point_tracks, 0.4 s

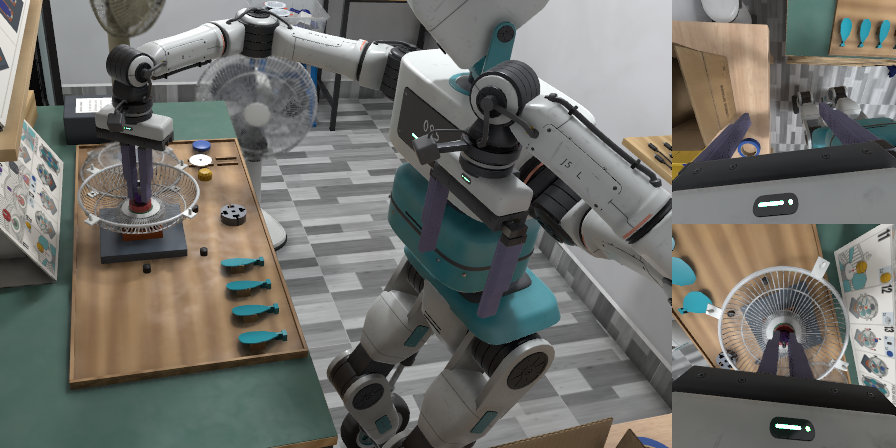R -377 -60 1315, -10 80 58, -97 -22 13, 16. L 159 65 903, -10 81 58, -45 -56 70, 128. Base. Camera 865, 10 -81 -58
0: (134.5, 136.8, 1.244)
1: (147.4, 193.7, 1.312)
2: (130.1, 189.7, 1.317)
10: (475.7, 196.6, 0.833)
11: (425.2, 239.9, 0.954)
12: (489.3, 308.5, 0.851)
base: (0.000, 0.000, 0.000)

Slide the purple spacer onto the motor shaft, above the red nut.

0: (134.8, 138.8, 1.247)
1: (150.9, 196.3, 1.314)
2: (126.9, 190.7, 1.320)
10: (475.6, 196.5, 0.833)
11: (425.1, 239.9, 0.955)
12: (489.2, 308.4, 0.851)
